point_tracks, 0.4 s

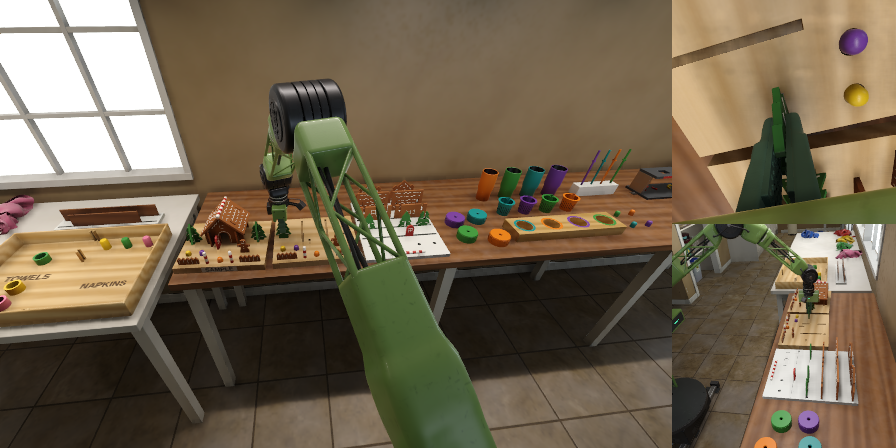R -199 31 1161, 0 80 60, 11 59 -80, 7. Base. Camera 757, 0 -80 -60
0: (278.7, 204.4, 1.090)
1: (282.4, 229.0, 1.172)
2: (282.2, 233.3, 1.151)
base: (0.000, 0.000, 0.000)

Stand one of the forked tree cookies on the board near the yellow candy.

0: (278.9, 206.2, 1.094)
1: (282.5, 231.0, 1.173)
2: (282.4, 234.3, 1.157)
